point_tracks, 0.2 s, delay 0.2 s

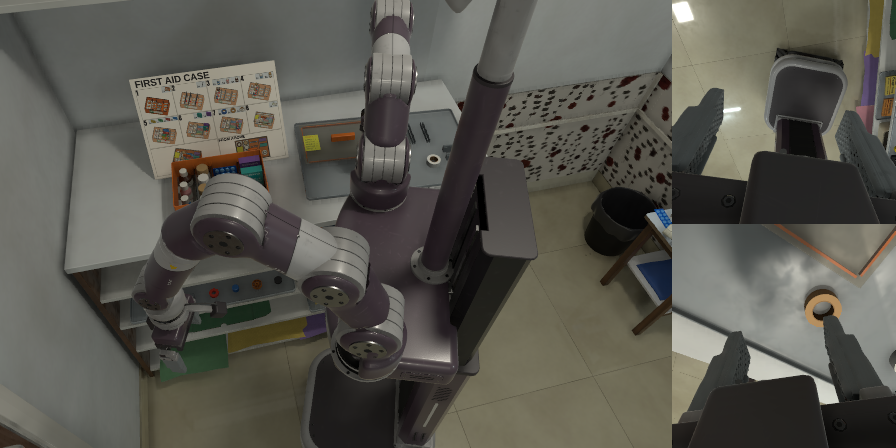R 113 -238 1504, -3 62 78, 64 -59 50, 63. L -302 239 1011, -2 61 79, 11 -79 61, 94. Base. Camera 1168, 2 -61 -80
0: (376.5, 112.0, 1.410)
1: (364.2, 150.9, 1.484)
2: (380.7, 136.8, 1.524)
10: (170.7, 314.3, 0.915)
11: (193.0, 316.3, 1.045)
12: (176.6, 369.1, 0.976)
base: (0.000, 0.000, 0.000)

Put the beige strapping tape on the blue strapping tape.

0: (392.5, 109.7, 1.425)
1: (378.8, 147.4, 1.502)
2: (397.4, 134.7, 1.538)
10: (170.9, 314.3, 0.915)
11: (193.2, 316.3, 1.045)
12: (176.8, 369.1, 0.976)
